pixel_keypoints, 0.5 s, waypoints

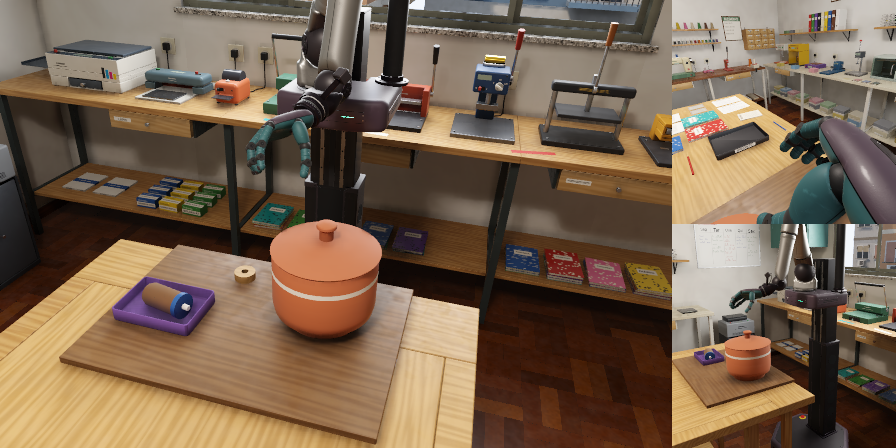R -100 -104 961, 2 96 -28, -90 -11 -42, 71, tips 15 4 124, 21 89 126, 4 90 125, -13 90 122, -27 90 109. Base. Camera 717, 4 -87 -49

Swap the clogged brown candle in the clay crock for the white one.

done
